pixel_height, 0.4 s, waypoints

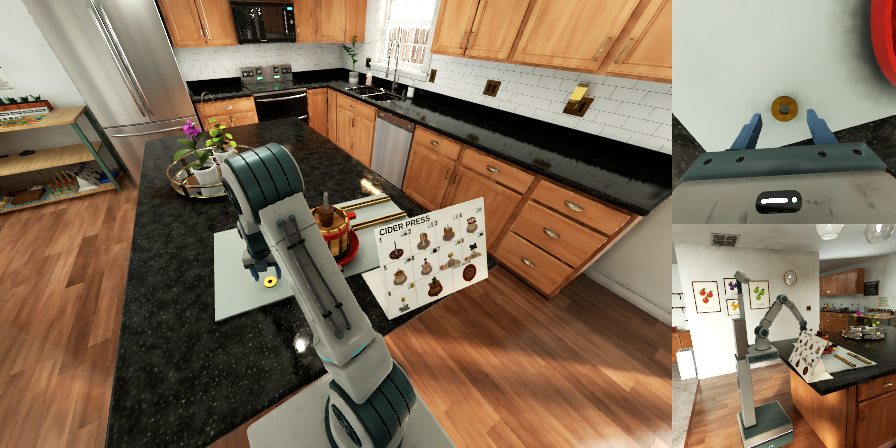R -234 667 495, 0 100 0, 99 0 13, 64. Base. Head -31 41. Camera 718, 0 66 76, 100 0 0

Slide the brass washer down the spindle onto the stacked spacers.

R269280022501500501510
